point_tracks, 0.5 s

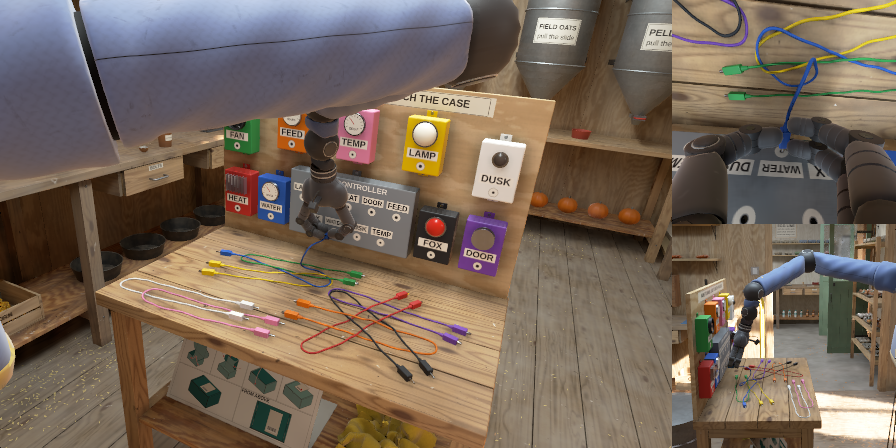R -21 30 1136, 4 78 62, -92 -21 32, 4, tips 0 -13 158, 15 13 159, -15 15 162. Base. Camera 542, 8 -93 -37
0: (324.2, 195.9, 1.062)
1: (331.1, 235.7, 1.133)
2: (322.4, 233.6, 1.140)
3: (0.000, -0.013, 0.158)
4: (0.015, 0.013, 0.159)
5: (-0.015, 0.015, 0.162)
base: (0.000, 0.000, 0.000)

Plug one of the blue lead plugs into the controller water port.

0: (325.3, 195.3, 1.067)
1: (331.5, 234.7, 1.138)
2: (324.3, 233.0, 1.145)
3: (0.000, 0.005, 0.147)
4: (0.015, -0.001, 0.152)
5: (-0.015, -0.004, 0.151)
